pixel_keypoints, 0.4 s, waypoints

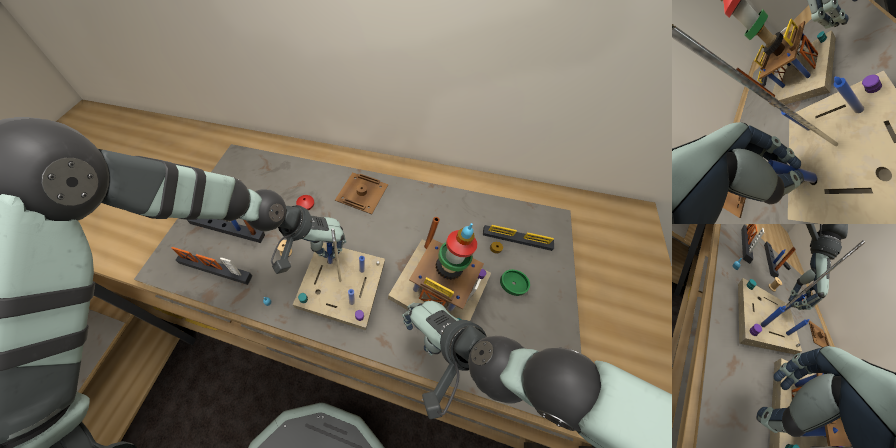R 150 197 557, 7 55 83, -44 -73 52, 32, tips 13 17 105, 20 62 105, 5 62 105, -8 34 55. L -14 61 676, 5 56 82, -96 26 -12, 2, tips 14 -31 103, 20 -44 105, 5 -47 105, -8 -37 47. Base. Camera 675, -7 -55 -83

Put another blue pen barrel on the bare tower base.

R596633500593687497574643502t500500500i500499500m500500500r500500500 L487492501489541501495538500t500489496i499503499m500508496r500500500
